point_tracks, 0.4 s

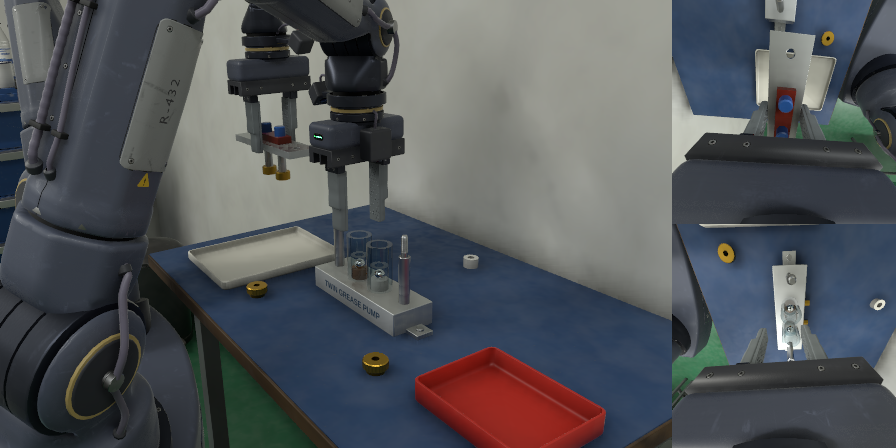R 29 -11 773, 3 95 32, 81 -21 55, 48. L -93 -122 918, 3 95 32, -84 20 -50, 43. Base. Camera 367, -3 -94 -33
0: (356.1, 118.3, 0.735)
1: (336.2, 220.1, 0.754)
2: (379.0, 209.1, 0.792)
10: (267.0, 57.3, 0.879)
11: (253.2, 143.8, 0.902)
12: (291.3, 138.1, 0.934)
base: (0.000, 0.000, 0.000)

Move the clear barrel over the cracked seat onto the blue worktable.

0: (355.7, 141.5, 0.765)
1: (335.7, 238.2, 0.788)
2: (378.5, 227.2, 0.822)
10: (263.2, 57.4, 0.887)
11: (255.0, 142.2, 0.915)
12: (282.0, 138.2, 0.938)
